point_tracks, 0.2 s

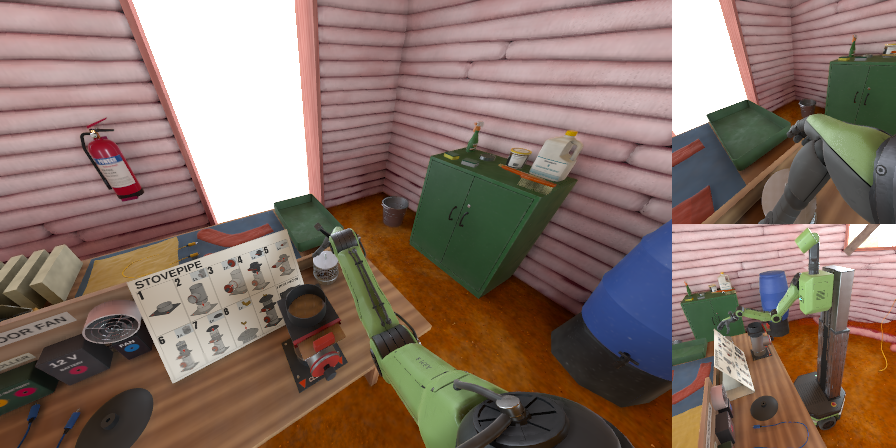R -42 75 832, -54 45 71, 49 -51 70, 96, tips 16 -20 118, 21 114 119, 4 115 121, -13 115 117. Base. Head -26 36. Camera 732, 0 -81 -59
0: (341.9, 229.3, 0.747)
1: (315.0, 252.6, 0.791)
2: (331.6, 234.6, 0.873)
3: (0.016, -0.020, 0.118)
4: (0.021, 0.114, 0.119)
5: (0.004, 0.115, 0.121)
6: (-0.013, 0.115, 0.117)
base: (0.000, 0.000, 0.000)
head: (-0.448, 0.630)

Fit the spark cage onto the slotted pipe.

0: (341.9, 232.5, 0.755)
1: (315.3, 255.5, 0.800)
2: (331.6, 237.3, 0.881)
3: (0.015, -0.021, 0.118)
5: (0.004, 0.115, 0.120)
6: (-0.013, 0.115, 0.116)
